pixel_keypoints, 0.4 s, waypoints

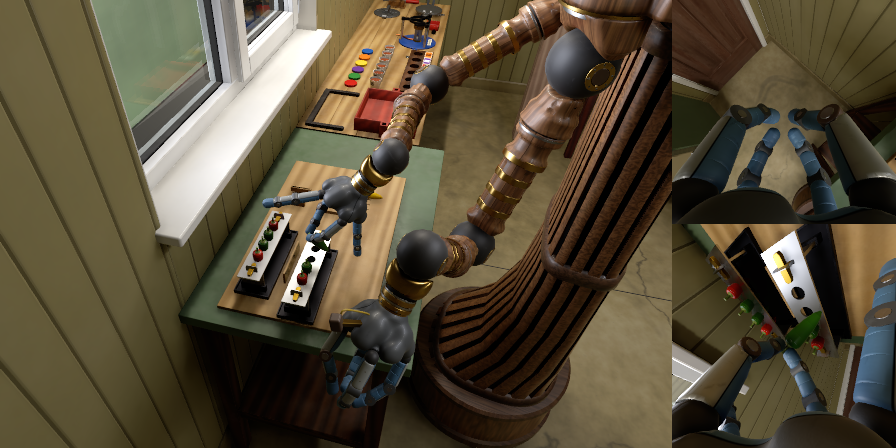R -61 22 1167, -65 60 47, 10 67 -73, 3, tips 0 -11 179, 143 0 160, 0 12 179, -143 0 160. L 18 295 821, -43 87 24, -89 -45 4, 25, tips 0 22 179, 22 0 179, 0 -22 179, -22 0 179. Camera 981, 2 -74 -67

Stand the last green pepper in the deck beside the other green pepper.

R487481511458522508457528513t500502499i499500501m500497499r500500500 L540665500497738500522758500t500501501i500500500m500500500r500500500
